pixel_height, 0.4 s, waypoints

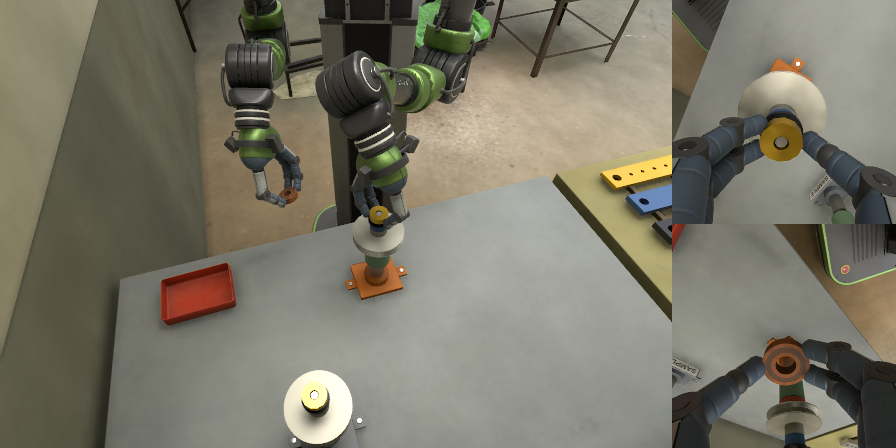R -130 566 531, 28 95 -13, 40 1 92, 28, tips 0 -23 144, 12 22 146, -12 22 146. L 47 547 453, 0 100 0, 65 0 -76, 27, tips 0 22 146, 12 -22 147, -12 -22 147. Base. Camera 776, -4 78 62, 100 6 0

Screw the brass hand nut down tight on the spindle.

R285192209501500500485t500527489i500476490m500476490 L379213228500513500482t500466480i500528486m500527487 B500500500
